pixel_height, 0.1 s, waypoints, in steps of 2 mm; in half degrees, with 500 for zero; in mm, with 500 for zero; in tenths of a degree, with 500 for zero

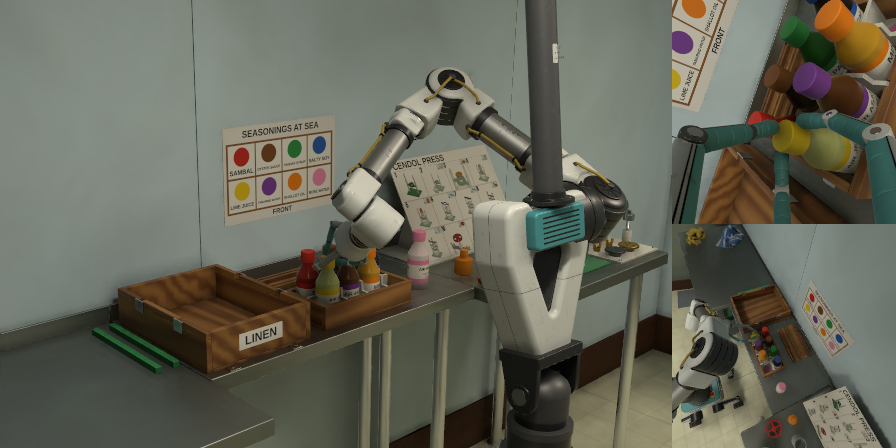R -14 585 1824, -34 50 80, 20 87 -46, 24, tips 0 -12 199, 19 9 201, -20 9 201. Base. Camera 1555, 0 27 96, 100 -1 0

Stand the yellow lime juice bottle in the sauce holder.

R326257485500500500523t500492499i512507500m488507500 B500500500
